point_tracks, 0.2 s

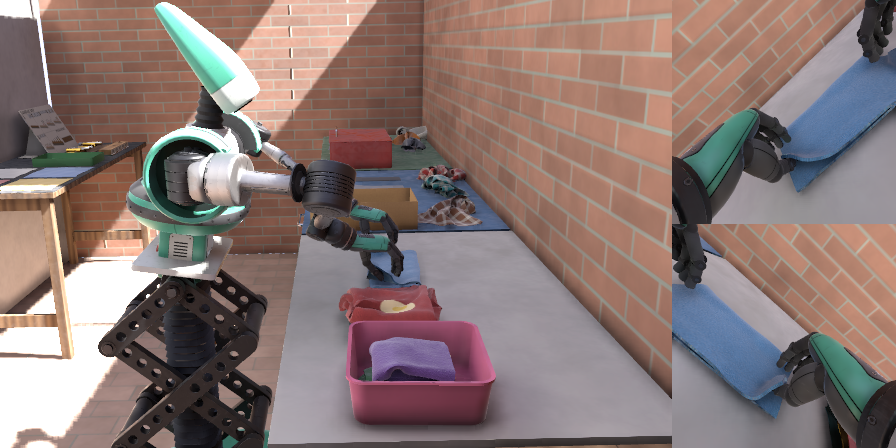R 129 122 1670, 39 87 32, 90 -43 6, 23, tips 15 28 124, 22 65 126, 4 67 127, -13 66 122, -29 69 110. L 137 63 1890, 37 92 15, -88 30 36, 23, tips 15 -28 124, 22 -67 126, 4 -66 126, -13 -66 122, -28 -70 110. Base. Camera 600, -2 -96 -27
0: (368.5, 230.4, 1.632)
1: (378.5, 275.3, 1.668)
2: (393.7, 268.0, 1.671)
3: (0.015, 0.028, 0.124)
4: (0.022, 0.065, 0.126)
5: (0.004, 0.067, 0.127)
6: (-0.013, 0.066, 0.122)
7: (-0.029, 0.069, 0.110)
10: (367.8, 206.3, 1.872)
11: (376.2, 247.2, 1.898)
12: (389.9, 243.0, 1.882)
13: (0.015, -0.028, 0.124)
14: (0.022, -0.067, 0.126)
15: (0.004, -0.066, 0.126)
16: (-0.013, -0.066, 0.122)
17: (-0.028, -0.070, 0.110)
base: (0.000, 0.000, 0.000)

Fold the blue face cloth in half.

0: (369.4, 229.7, 1.631)
1: (377.0, 275.6, 1.668)
2: (396.3, 266.5, 1.671)
3: (0.015, 0.022, 0.124)
4: (0.021, 0.071, 0.125)
5: (0.004, 0.071, 0.125)
6: (-0.012, 0.071, 0.121)
7: (-0.028, 0.072, 0.110)
10: (368.2, 205.7, 1.871)
11: (374.5, 247.3, 1.899)
12: (392.0, 242.0, 1.879)
13: (0.015, -0.022, 0.125)
14: (0.021, -0.071, 0.125)
15: (0.004, -0.071, 0.126)
16: (-0.012, -0.070, 0.122)
17: (-0.028, -0.073, 0.109)
